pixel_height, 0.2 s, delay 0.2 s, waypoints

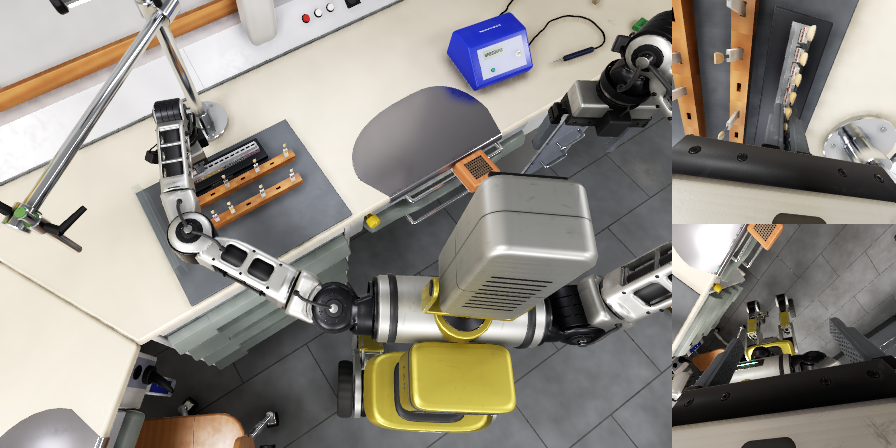R 399 606 416, 0 100 0, 100 0 -3, 110. L -353 960 587, 0 100 0, -53 0 85, 4. Base. Camera 1033, 0 92 40, 100 0 0

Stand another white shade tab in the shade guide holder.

R574141426 L199166068500500500496 B500500500
